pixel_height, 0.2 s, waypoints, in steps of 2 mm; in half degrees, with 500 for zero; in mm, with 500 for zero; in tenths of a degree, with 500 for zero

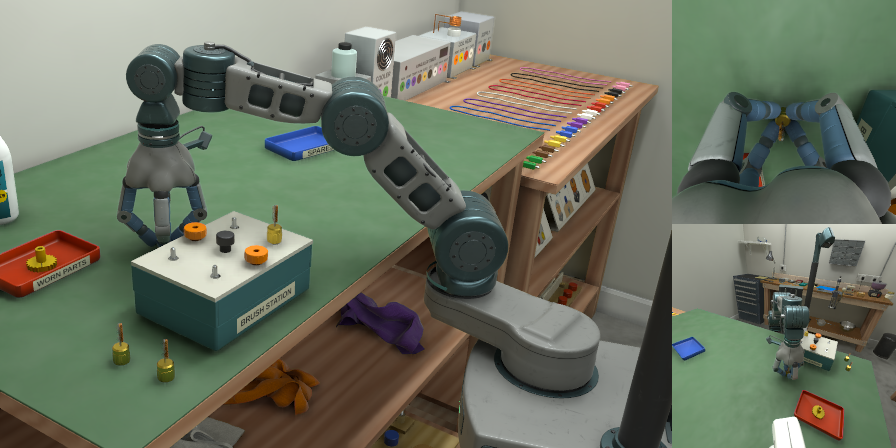R -239 574 1106, 0 100 0, 19 0 -98, 16, tips 0 -19 154, 17 0 154, 0 16 154, -18 0 153. Base. Camera 1653, 2 44 90, 100 -5 0

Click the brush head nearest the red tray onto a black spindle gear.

R163236540500500500517t500493503i509500504m500509504r491500504
